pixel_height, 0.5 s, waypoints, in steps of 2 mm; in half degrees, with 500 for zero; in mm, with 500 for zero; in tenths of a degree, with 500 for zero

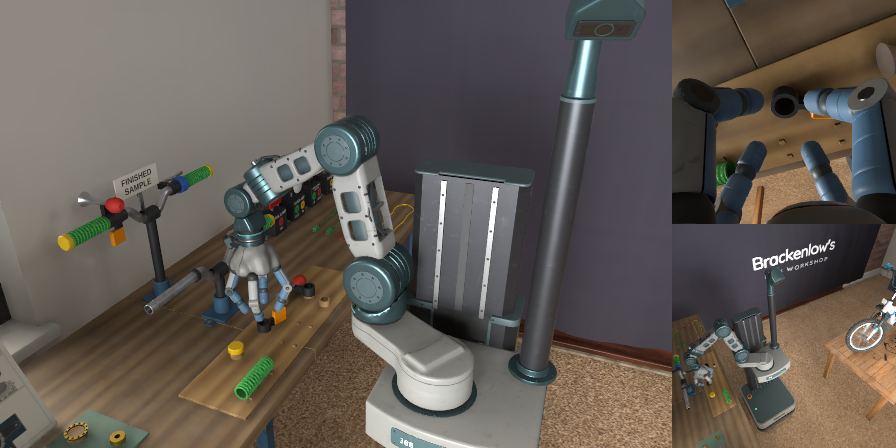R -184 698 1063, 7 100 -7, 100 -7 -1, 56, tips 0 -37 157, 37 0 157, 0 38 158, -38 0 158. Base. Camera 1570, -1 42 91, 100 2 0

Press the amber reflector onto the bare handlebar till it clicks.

R262317420499500499486t500507499i492500499m500491498r509500498 B500500500
